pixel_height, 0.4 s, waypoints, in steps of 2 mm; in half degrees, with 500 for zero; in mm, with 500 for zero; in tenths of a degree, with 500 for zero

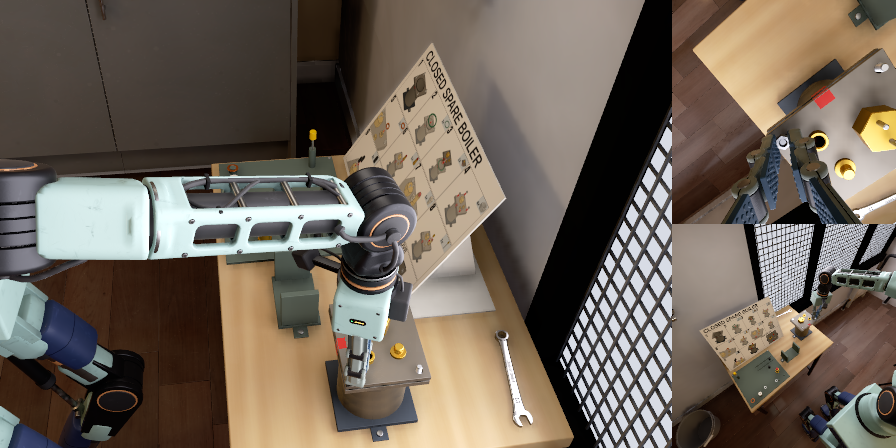R 67 793 540, 0 100 -1, 23 1 97, 12. Base. Camera 1735, 3 70 71, 100 -5 0

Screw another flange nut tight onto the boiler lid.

R356367470500523500488 B500500500
